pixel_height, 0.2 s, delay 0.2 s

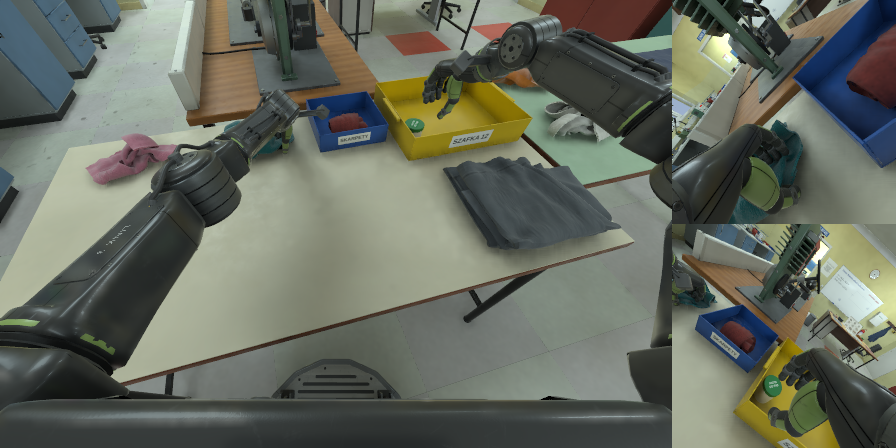R 237 343 596, -8 98 16, -37 -18 91, 40, tips 15 19 124, 21 74 125, 4 75 125, -13 75 122, -27 77 109. L -159 497 661, -14 98 11, 25 14 -96, 45, tips 15 -17 124, 21 -77 126, 4 -77 125, -12 -78 121, -28 -80 109. Base. Head 0 54. Camera 516, 0 81 58, 100 0 0

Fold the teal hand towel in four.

R434105173500500500501t500500500m500500500r500500500l500500500 L282143016497500498499t500500500i500500500m500500500r499500501l500500500 B500500500
